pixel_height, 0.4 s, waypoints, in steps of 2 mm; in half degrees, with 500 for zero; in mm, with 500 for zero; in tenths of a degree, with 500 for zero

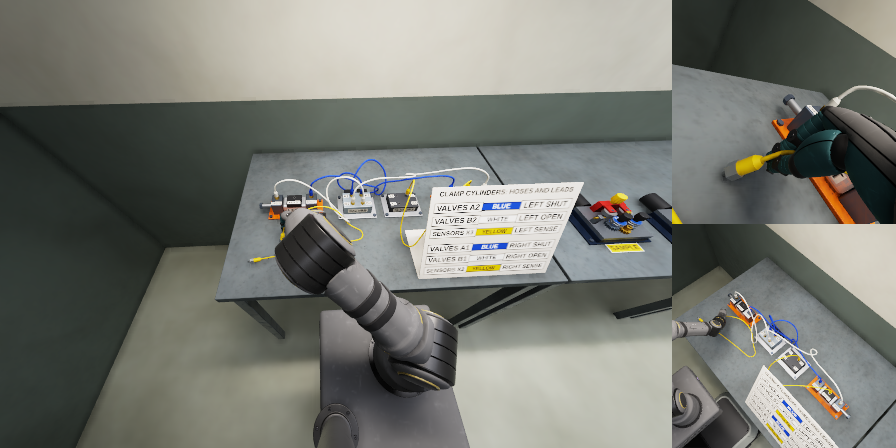R -177 654 450, -27 96 3, -55 -19 81, 0, tips 13 36 105, 20 41 105, 7 41 106. Base. Camera 1544, 0 81 59, 100 0 0

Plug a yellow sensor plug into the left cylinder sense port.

R285232438485506509500t501513495i498493498m498493496 B500500500
